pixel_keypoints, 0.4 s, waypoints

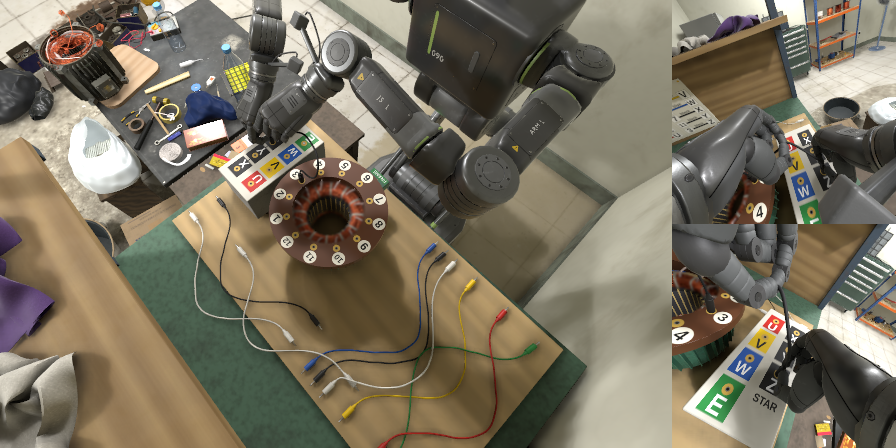R -161 -209 831, 22 53 82, -68 68 -26, 0, tips 18 35 105, 18 56 108, 6 43 68, -10 41 60, -22 40 55. L -135 -202 712, -35 18 92, 73 -56 39, 0, tips 18 -42 106, 19 -51 107, 7 -45 63, -10 -43 56, -22 -42 51. Base. Camera 832, -2 -37 -93

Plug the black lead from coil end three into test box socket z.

R413312500436371499432375502t500500499i499500500m500500501r500500501l500500500 L447311500t502485490i503514490m500500500r500500500l501501501
